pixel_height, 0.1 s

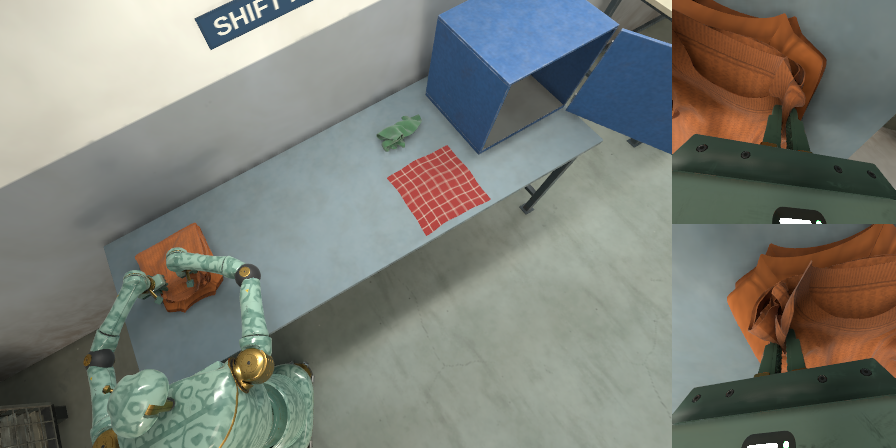R -758 1463 426, -7 99 8, -85 -2 -53, 8. L -904 1461 343, -4 100 9, -84 1 -54, 8. Base. Camera 1547, -10 92 39, 99 11 0

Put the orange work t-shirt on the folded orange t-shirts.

R200270071507500504497 L164290072507500504497 B500500500
